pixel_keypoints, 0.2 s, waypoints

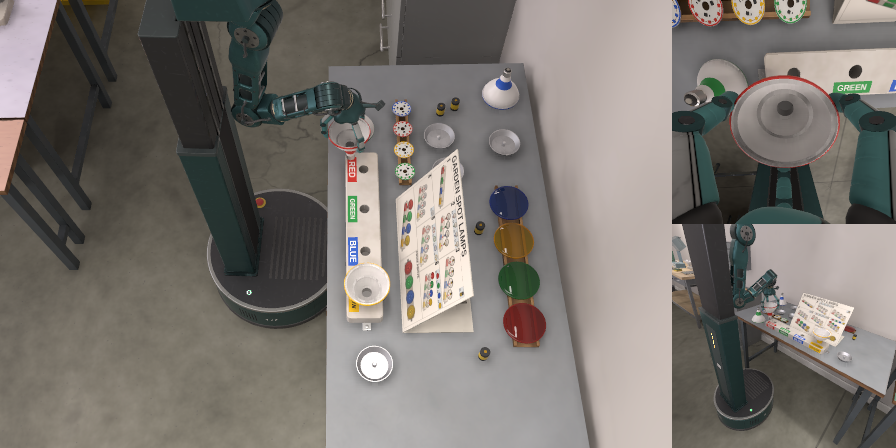R 38 -260 1901, 8 50 86, -53 75 -39, 110, tips 0 -65 153, 54 31 153, -54 31 153. Base. Camera 1741, -3 -47 -88

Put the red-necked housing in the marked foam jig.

R508335500521354498496394503t500518500i481485499m520485499 B500500500
